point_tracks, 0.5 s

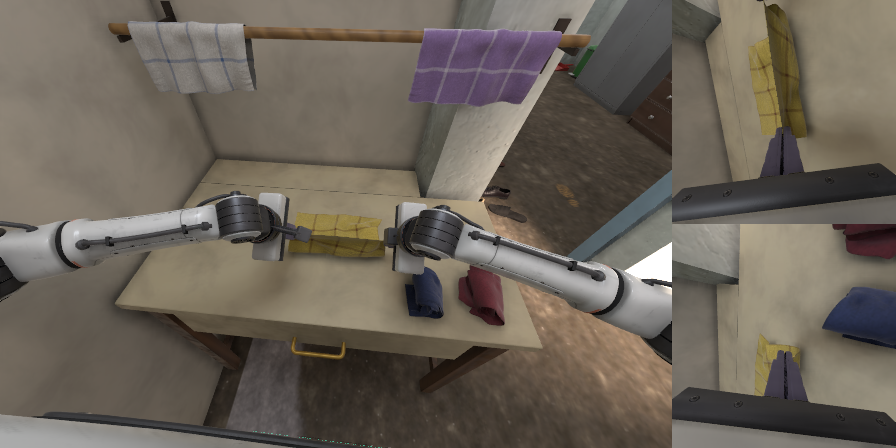R 133 43 621, -4 11 99, -9 99 -11, 2. L -104 24 638, 17 12 98, -8 99 -11, 2. Base. Head 6 49. Camera 1358, 0 -66 -75
0: (404.5, 237.9, 0.502)
1: (389.3, 236.0, 0.622)
2: (388.7, 244.8, 0.620)
10: (274.8, 227.5, 0.520)
11: (293.2, 236.9, 0.637)
12: (294.1, 228.3, 0.639)
base: (0.000, 0.000, 0.000)
head: (0.099, 0.850)

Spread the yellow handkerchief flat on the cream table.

0: (402.6, 270.8, 0.491)
1: (387.6, 264.6, 0.611)
2: (387.1, 272.9, 0.608)
10: (270.8, 258.7, 0.511)
11: (289.9, 263.9, 0.626)
12: (290.8, 255.8, 0.629)
